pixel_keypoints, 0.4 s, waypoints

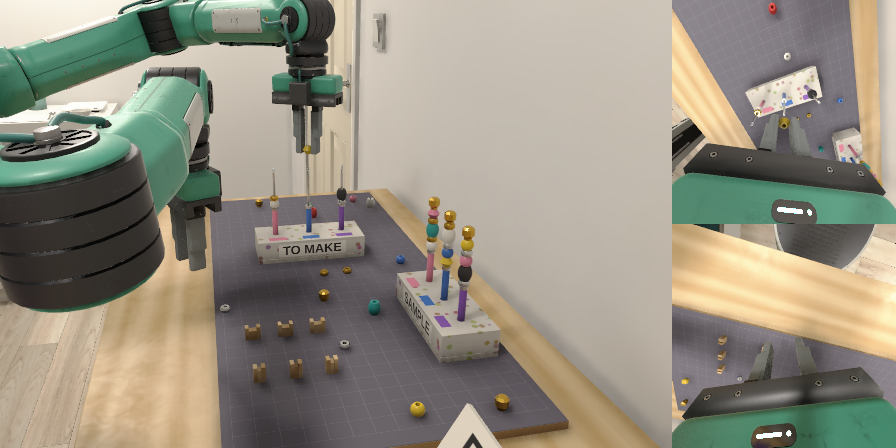R -194 42 801, -1 94 35, -61 -28 74, 32. L -48 -135 1044, -1 94 35, 95 11 -29, 17. Base. Camera 450, 0 -94 -35

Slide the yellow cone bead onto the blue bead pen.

R347415499363555499346536500 L471317514480421514463418512 B500500500
